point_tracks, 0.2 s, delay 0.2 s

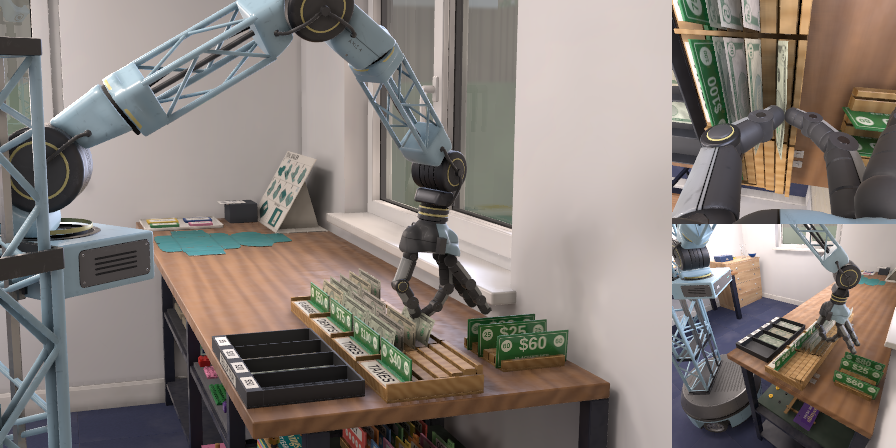R 169 167 1811, -11 99 13, 95 7 30, 0, tips 0 -12 175, 30 125 157, 0 11 177, -30 125 157. Base. Camera 539, 0 -99 -15
0: (427.8, 247.6, 1.796)
1: (415.5, 306.8, 1.808)
2: (424.8, 307.2, 1.814)
3: (0.000, -0.012, 0.175)
4: (0.030, 0.125, 0.157)
5: (0.000, 0.011, 0.177)
6: (-0.030, 0.125, 0.157)
base: (0.000, 0.000, 0.000)

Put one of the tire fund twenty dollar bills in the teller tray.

0: (425.0, 217.1, 1.785)
1: (416.7, 277.2, 1.801)
2: (426.1, 277.0, 1.806)
3: (0.000, -0.011, 0.175)
4: (0.030, 0.124, 0.158)
5: (0.000, 0.009, 0.176)
